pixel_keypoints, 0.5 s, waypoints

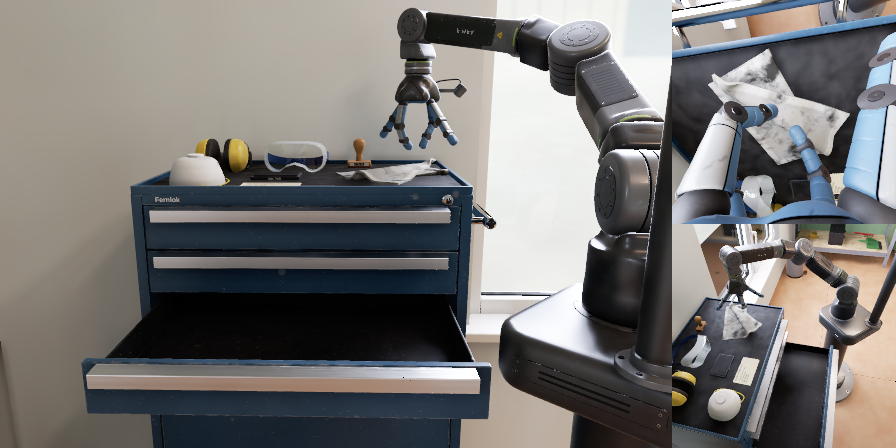R 182 -184 1245, 1 97 23, -81 14 -56, 25, tips 0 -21 147, 112 0 131, 0 21 146, -115 0 129. Camera 476, 0 -97 -23

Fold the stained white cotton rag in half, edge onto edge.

R563313429566398438556401421t500500500i503500497m500500500r500500500
